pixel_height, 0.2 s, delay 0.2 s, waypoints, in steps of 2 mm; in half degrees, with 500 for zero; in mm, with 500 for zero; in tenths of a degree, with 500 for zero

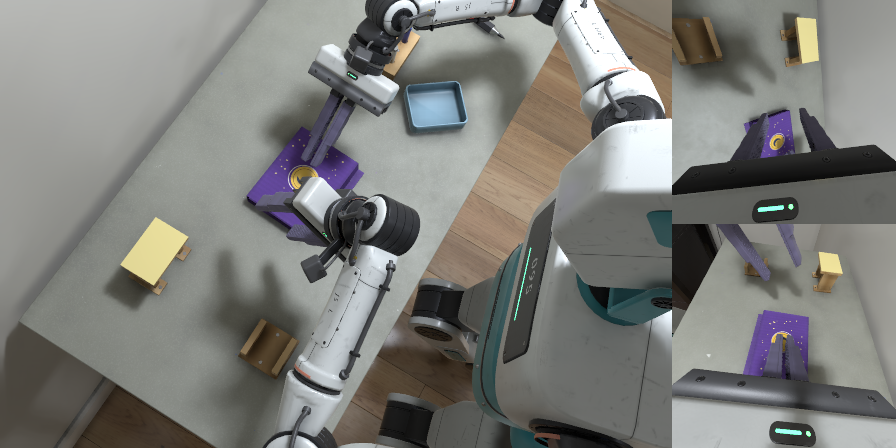R 60 1067 495, -39 71 -59, -83 0 55, 6. L 10 1016 368, -48 82 32, -68 -58 45, 57. Base. Camera 1940, 8 94 33, 100 -9 0

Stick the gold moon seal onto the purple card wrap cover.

R340111457500498499554 L270223468500500500503
